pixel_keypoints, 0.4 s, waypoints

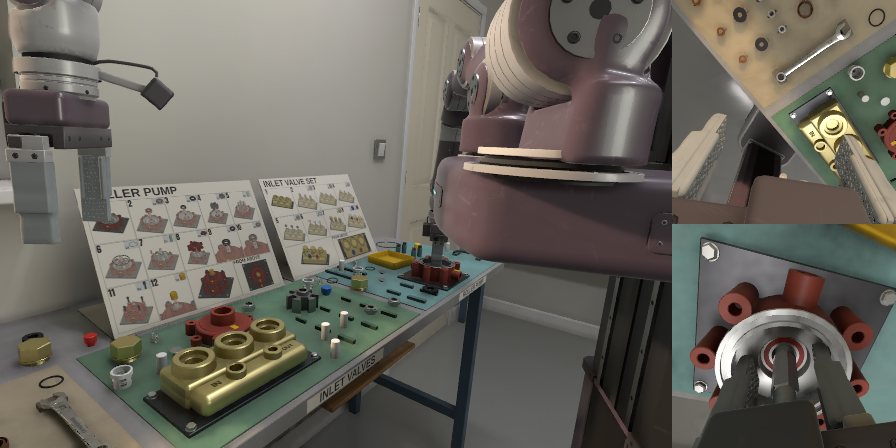R 290 113 1175, -5 98 20, 24 -18 96, 48. L -272 -5 416, -5 98 20, -10 -20 97, 94. Base. Camera 378, 5 -98 -20

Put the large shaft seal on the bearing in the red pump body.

R603492498 L227311500263478501203510501 B500500500
